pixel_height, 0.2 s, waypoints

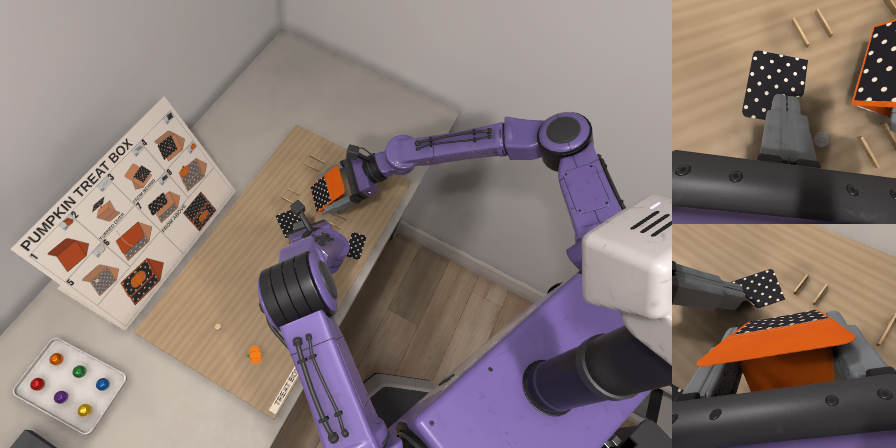R 58 1005 610, -77 63 -14, -22 -6 97, 77. L -7 1046 531, -28 74 61, 91 0 42, 0. Base. Camera 1074, 7 88 46, 100 -8 0

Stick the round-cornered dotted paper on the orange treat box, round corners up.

R326192068500500500494 L298228028497500499500 B500500500
